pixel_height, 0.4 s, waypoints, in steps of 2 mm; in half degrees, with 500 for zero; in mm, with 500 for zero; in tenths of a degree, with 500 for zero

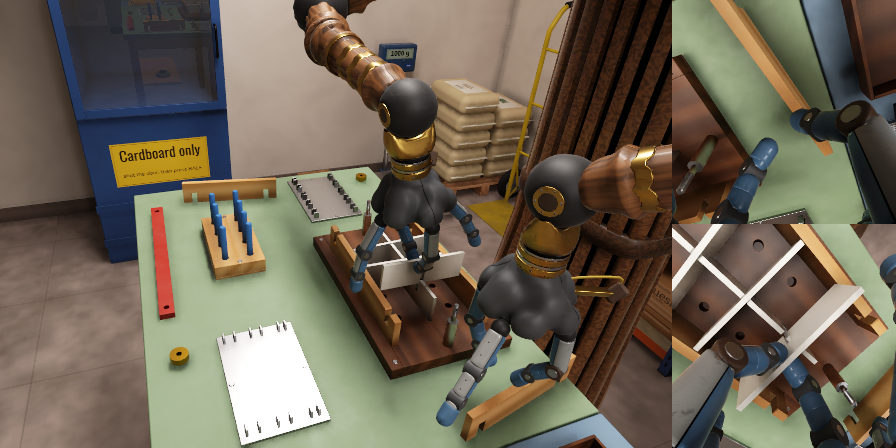R 164 507 691, 18 98 6, 36 -1 -93, 0, tips 0 -9 177, 116 0 177, 0 10 178, -115 0 177. L 265 534 487, 0 100 0, 68 1 -73, 24, tips 0 22 178, 146 0 157, 0 -22 178, -144 0 159. Base. Camera 1475, 3 53 84, 100 -5 0

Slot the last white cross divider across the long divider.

R415263481500500500500t500528478i500500500m500459464r500500500 L503364470500499500499i499500500m500500500r498500499 B500500500
